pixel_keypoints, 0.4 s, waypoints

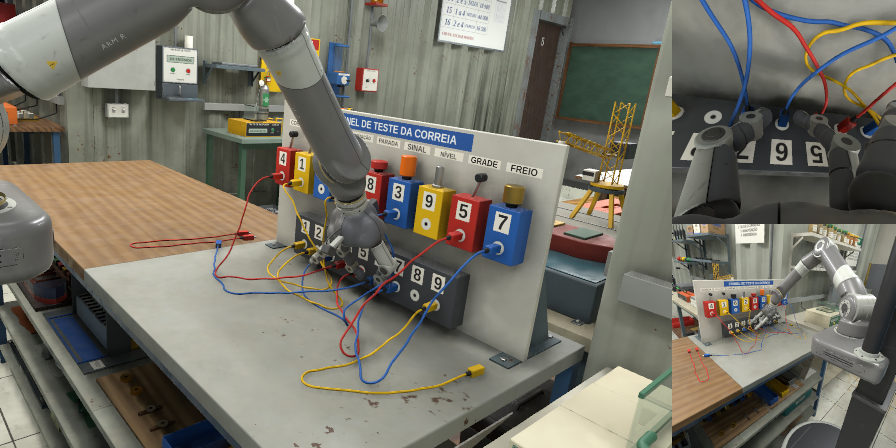R 67 105 1128, 20 79 58, -75 -25 61, 28, tips 0 -28 176, 30 125 156, 0 23 178, -30 124 157. Base. Camera 467, 9 -96 -27

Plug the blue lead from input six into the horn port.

R495499433516577438500566436t500504500i500500500m500500500r500500500 B500500500
